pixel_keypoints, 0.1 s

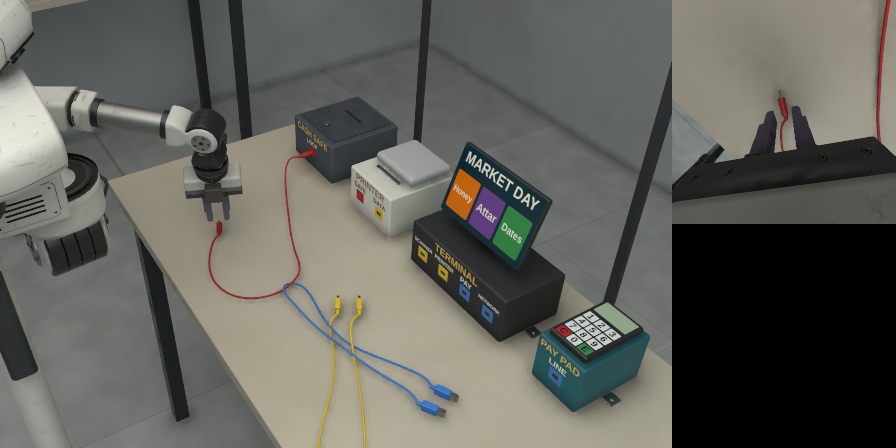R -243 -21 1593, -1 67 74, 99 -9 10, 23. Base. Camera 1006, 0 -79 -61

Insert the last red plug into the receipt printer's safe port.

R376423502
